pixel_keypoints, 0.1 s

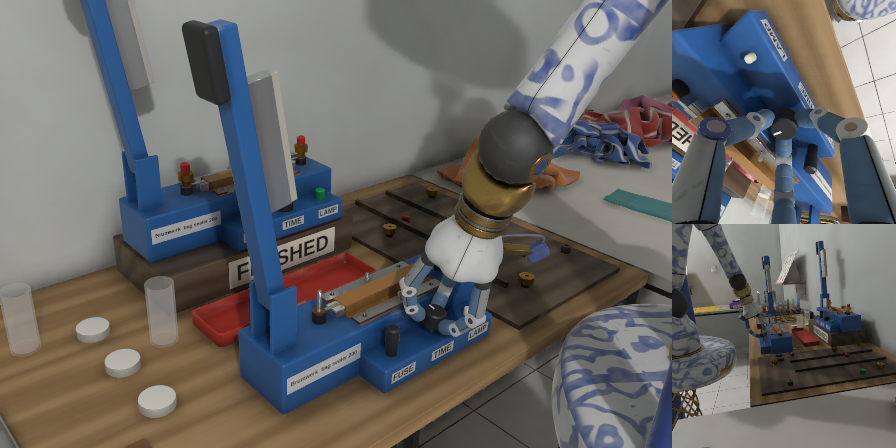R 123 109 844, -23 75 62, -37 52 -77, 23, tips 0 -19 146, 18 11 146, -16 9 146. Base. Camera 528, 3 -90 -43

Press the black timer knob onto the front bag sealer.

R631531503600625496594646510t500508496i490495495m510494495 B500500500
